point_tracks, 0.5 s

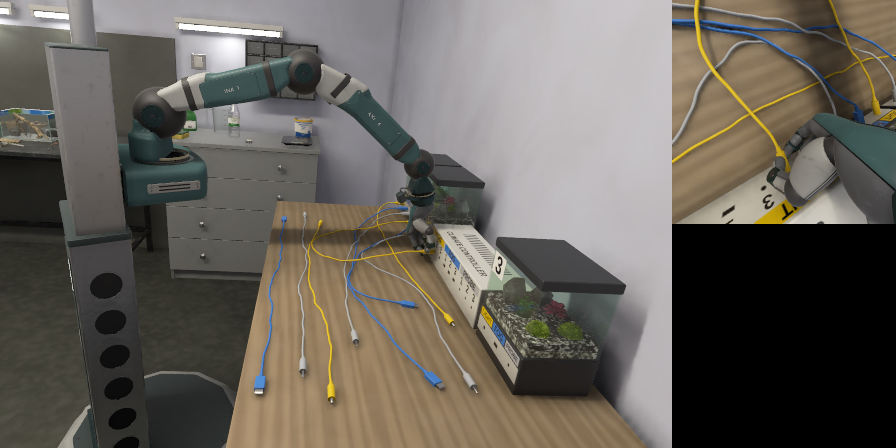R 247 79 1150, 40 89 -22, -26 34 90, 0, tips 23 38 105, 18 57 109, 7 45 63. Base. Camera 491, 8 -93 -35
0: (409.5, 212.6, 1.176)
1: (431.2, 252.2, 1.141)
2: (427.7, 254.3, 1.159)
3: (0.023, 0.038, 0.105)
4: (0.018, 0.057, 0.109)
5: (0.007, 0.045, 0.063)
base: (0.000, 0.000, 0.000)

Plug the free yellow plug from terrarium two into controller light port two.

0: (415.0, 210.8, 1.176)
1: (437.2, 250.2, 1.140)
2: (433.7, 252.4, 1.158)
3: (0.021, 0.060, 0.089)
4: (0.024, 0.035, 0.092)
